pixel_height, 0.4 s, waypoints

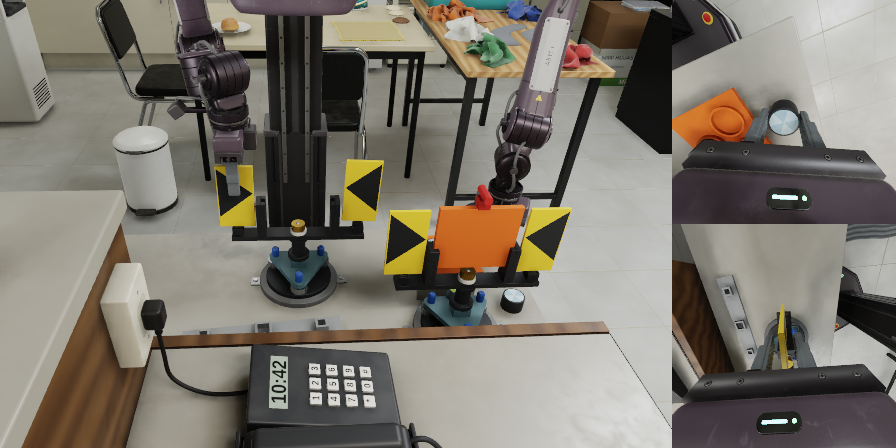R -173 521 848, 0 100 1, -7 -1 100, 28. L 373 726 955, 1 100 0, 93 -1 -36, 42. Base. Camera 764, 2 58 81, 100 -3 0

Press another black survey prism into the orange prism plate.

R234183244 L478233080500446500490 B500500500
